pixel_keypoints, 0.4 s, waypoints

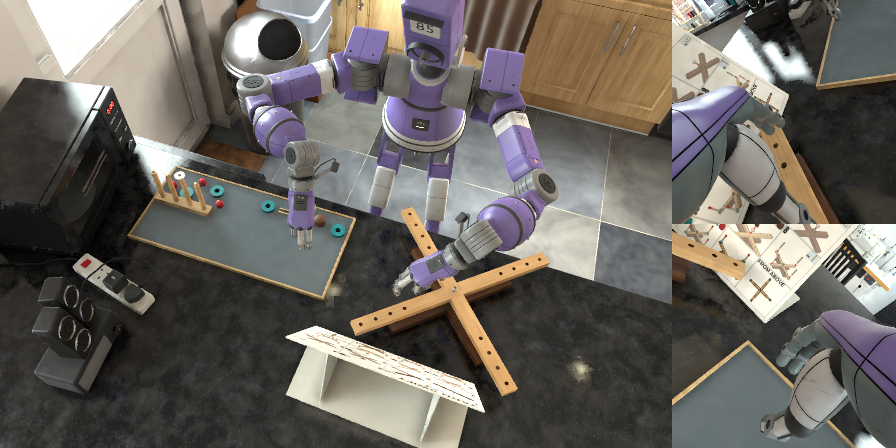R -76 27 1451, 0 56 83, -8 82 -56, 55, tips 15 12 124, 24 82 126, 6 82 126, -10 40 66. L 206 145 1361, -4 52 85, 96 -22 18, 96, tips 15 12 123, 24 -106 124, 6 -106 126, -10 -40 66. Base. Camera 1345, 1 -57 -82

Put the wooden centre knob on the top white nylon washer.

R468474500472498499469529502t500499500m500500500r500500500 L590553500603578500560595500t500499500i500500500m500500500r500500500 B496442461
